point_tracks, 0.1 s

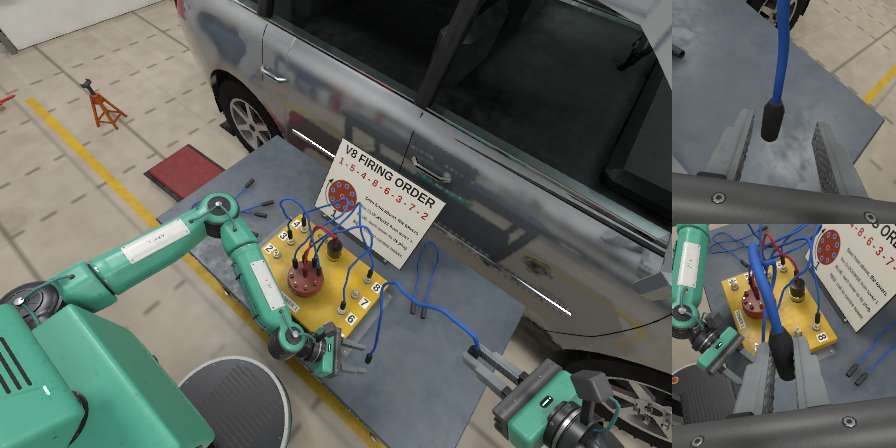R 219 207 475, -45 -30 84, 83 -48 28, 15. L 63 347 780, 86 36 37, -5 76 -64, 46. Base. Camera 1023, 6 -53 -85
0: (556.7, 420.4, 0.374)
1: (467.0, 362.2, 0.470)
2: (482.9, 348.8, 0.480)
10: (318.7, 348.1, 0.736)
11: (359.7, 371.9, 0.758)
12: (359.5, 344.7, 0.801)
base: (0.000, 0.000, 0.000)

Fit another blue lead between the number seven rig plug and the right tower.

0: (557.2, 421.0, 0.374)
1: (470.8, 359.6, 0.472)
2: (479.9, 351.9, 0.477)
10: (330.0, 349.8, 0.745)
11: (369.4, 373.7, 0.769)
12: (368.6, 347.0, 0.813)
